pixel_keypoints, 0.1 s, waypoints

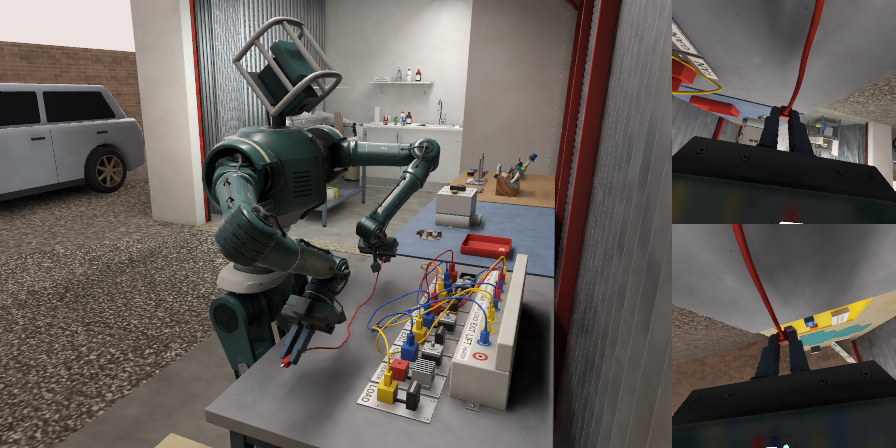R -93 269 975, -41 81 -42, 83 14 -54, 14. L 154 106 1514, 29 43 85, -93 -9 36, 14. Base. Camera 603, 1 -96 -28

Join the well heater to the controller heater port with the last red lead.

R490598468465679475473683481 L550510472553540468559539472 B499500500
